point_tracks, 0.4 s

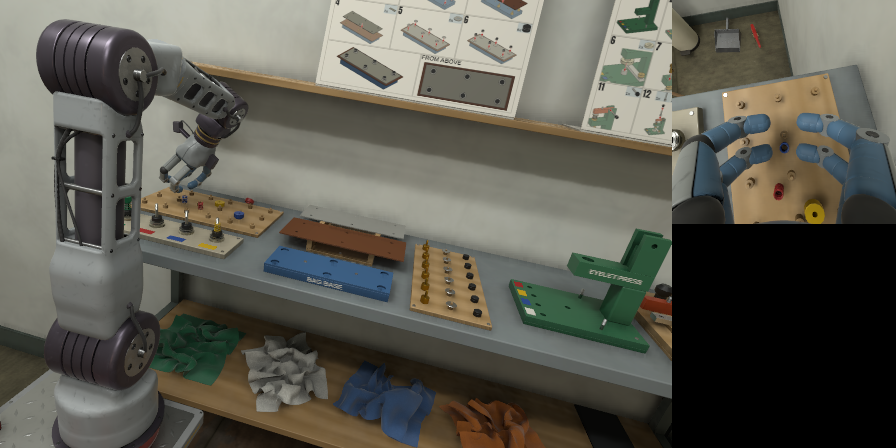R -396 -98 1010, -60 66 45, 36 -28 89, 25, tips 18 -21 131, 18 21 131, -18 21 130, -18 -21 130. Base. Camera 379, 15 -92 -36
0: (198.6, 148.5, 0.956)
1: (171.0, 185.9, 0.990)
2: (183.7, 182.5, 1.030)
3: (0.018, -0.021, 0.131)
4: (0.018, 0.021, 0.131)
5: (-0.018, 0.021, 0.130)
6: (-0.018, -0.021, 0.130)
base: (0.000, 0.000, 0.000)

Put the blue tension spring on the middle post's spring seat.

0: (198.3, 152.2, 0.958)
1: (171.3, 189.3, 0.994)
2: (183.2, 185.8, 1.032)
3: (0.018, -0.018, 0.130)
4: (0.018, 0.018, 0.130)
5: (-0.018, 0.019, 0.130)
6: (-0.018, -0.019, 0.130)
